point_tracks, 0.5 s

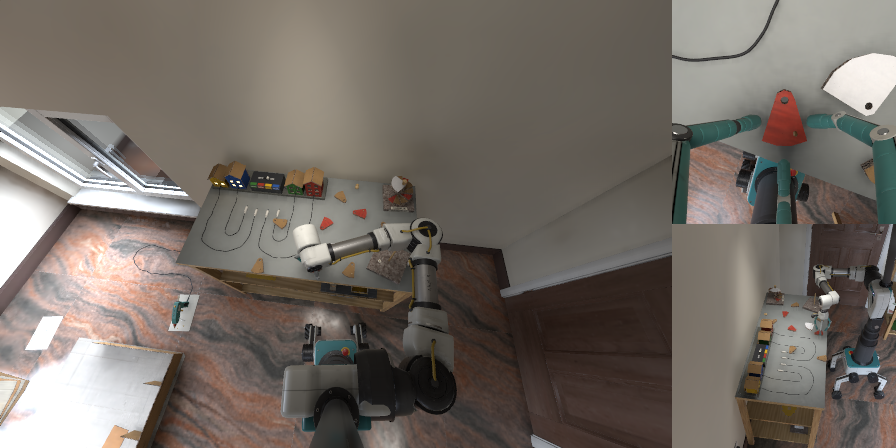R -90 182 959, 1 47 88, 97 21 -11, 58, tips 0 -35 200, 31 18 200, -30 18 200. Base. Camera 965, 0 -46 -89
0: (311.1, 256.1, 0.853)
1: (305.2, 263.4, 0.964)
2: (322.7, 267.6, 0.955)
3: (0.000, -0.035, 0.200)
4: (0.031, 0.018, 0.200)
5: (-0.030, 0.018, 0.200)
base: (0.000, 0.000, 0.000)

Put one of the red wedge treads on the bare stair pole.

0: (311.4, 257.3, 0.866)
1: (305.5, 264.4, 0.976)
2: (322.8, 268.5, 0.968)
3: (0.000, -0.036, 0.200)
4: (0.031, 0.017, 0.200)
